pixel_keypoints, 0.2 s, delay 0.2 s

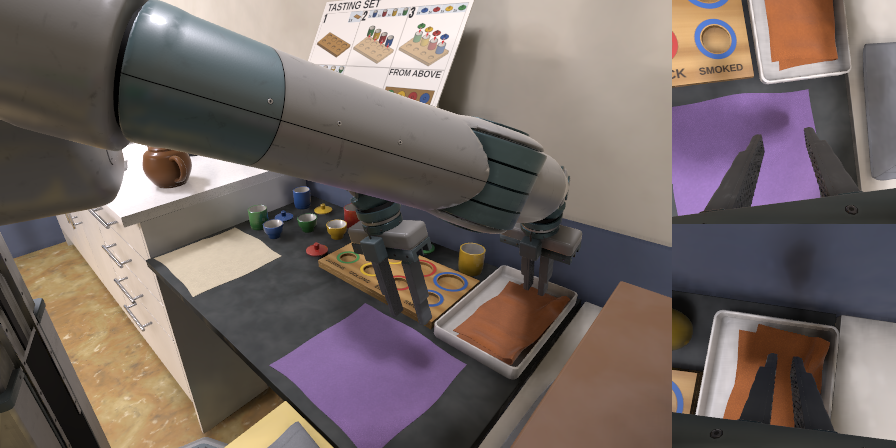R 417 128 819, 27 74 61, 69 30 -66, 18. L 126 149 671, 31 89 32, 65 5 -76, 50. Base. Camera 1331, -4 -89 -45

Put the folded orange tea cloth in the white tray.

R694542522683595520700606520 L518556462546660475515639473 B500500500
